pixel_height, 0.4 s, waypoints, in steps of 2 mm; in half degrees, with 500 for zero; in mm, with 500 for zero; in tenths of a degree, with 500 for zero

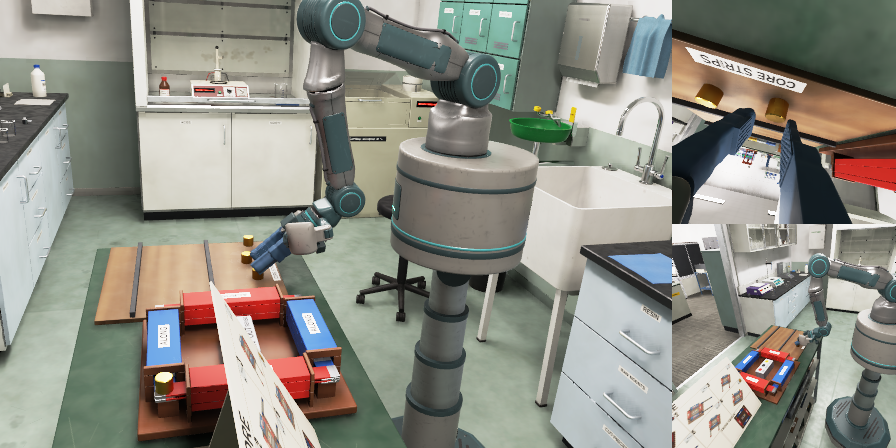R -139 564 1221, -74 64 -18, 24 0 -97, 37. Base. Camera 1492, 2 35 94, 100 -6 0

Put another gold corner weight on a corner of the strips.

R254270457500500500500 B500499500
